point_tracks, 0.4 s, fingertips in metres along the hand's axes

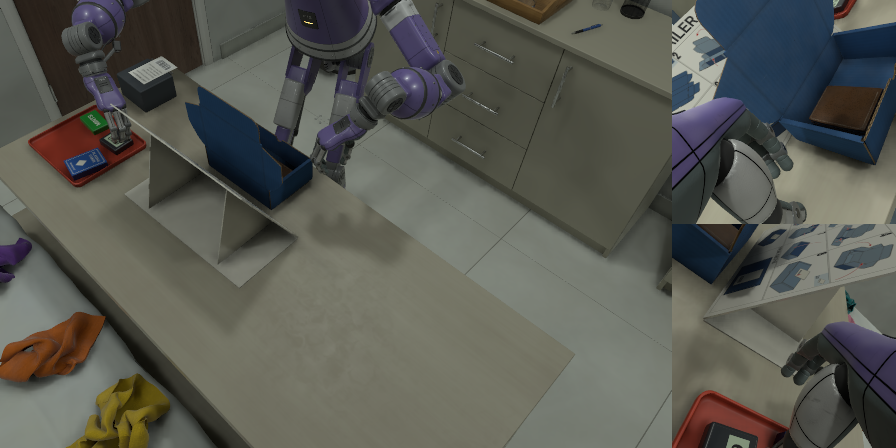R -559 -248 1516, -14 70 70, 62 61 -49, 78, tips 15 1 125, 21 93 125, 4 93 125, -12 94 122. L -7 -147 1396, -3 64 77, 97 -15 17, 32, tips 15 -23 124, 21 -70 125, 4 -71 125, -13 -71 122. Base. Camera 1121, 3 -64 -77
0: (110.3, 85.3, 1.431)
1: (107.7, 115.7, 1.539)
2: (124.6, 136.2, 1.492)
3 thumb: (0.015, 0.001, 0.125)
4 index: (0.021, 0.093, 0.125)
5 middle: (0.004, 0.093, 0.125)
6 ring: (-0.012, 0.094, 0.122)
10: (333.7, 121.0, 1.304)
11: (343.0, 158.9, 1.400)
12: (321.4, 161.9, 1.392)
13 thumb: (0.015, -0.023, 0.124)
14 index: (0.021, -0.070, 0.125)
15 middle: (0.004, -0.071, 0.125)
16 ring: (-0.013, -0.071, 0.122)
base: (0.000, 0.000, 0.000)

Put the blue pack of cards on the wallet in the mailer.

0: (76.4, 104.8, 1.415)
1: (74.0, 134.2, 1.521)
2: (88.1, 156.5, 1.471)
3 thumb: (0.015, 0.001, 0.124)
4 index: (0.021, 0.094, 0.125)
5 middle: (0.004, 0.094, 0.125)
10: (333.7, 121.1, 1.304)
11: (343.0, 158.9, 1.401)
12: (321.4, 161.9, 1.392)
14 index: (0.020, -0.070, 0.125)
